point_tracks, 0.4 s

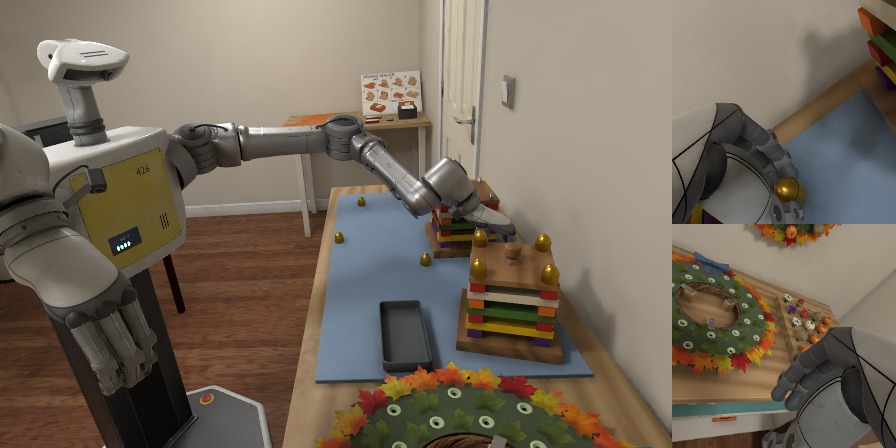R -223 141 452, 8 91 41, 79 20 -59, 30, tips 15 28 134, 25 73 135, 7 74 135, -11 74 132. L 359 89 987, 8 91 41, -100 5 8, 19, tips 16 -34 133, 25 -69 135, 6 -68 135, -11 -64 131. Base. Camera 558, -8 -91 -42
0: (85.6, 258.0, 0.402)
1: (111.0, 349.3, 0.466)
2: (134.7, 367.3, 0.437)
3: (0.015, 0.028, 0.134)
4: (0.025, 0.073, 0.135)
5: (0.007, 0.074, 0.135)
6: (-0.011, 0.074, 0.132)
10: (496.0, 214.1, 0.937)
11: (483.4, 262.5, 0.988)
12: (500.8, 261.8, 0.985)
13: (0.016, -0.034, 0.133)
14: (0.025, -0.069, 0.135)
15: (0.006, -0.068, 0.135)
16: (-0.011, -0.064, 0.131)
base: (0.000, 0.000, 0.000)

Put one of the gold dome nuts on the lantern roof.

0: (85.0, 258.0, 0.402)
1: (110.5, 349.2, 0.466)
2: (134.2, 367.4, 0.437)
10: (497.5, 184.3, 0.915)
11: (488.4, 235.6, 0.964)
12: (498.6, 234.0, 0.967)
13: (0.016, -0.045, 0.131)
14: (0.024, -0.062, 0.133)
15: (0.006, -0.064, 0.134)
16: (-0.012, -0.063, 0.131)
